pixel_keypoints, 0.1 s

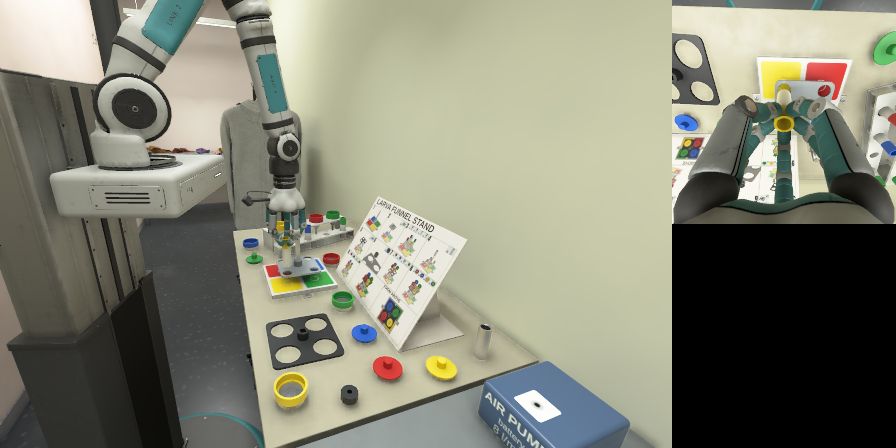R -139 43 864, -3 95 32, 54 -26 80, 19, tips 0 -18 146, 17 -5 146, 10 14 146, -10 14 146, -17 -5 146. Base. Camera 473, 2 -95 -32

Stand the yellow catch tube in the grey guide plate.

R449464503447528510452524496t500510495i486505492m491488492r508488492l515505491 B500500500
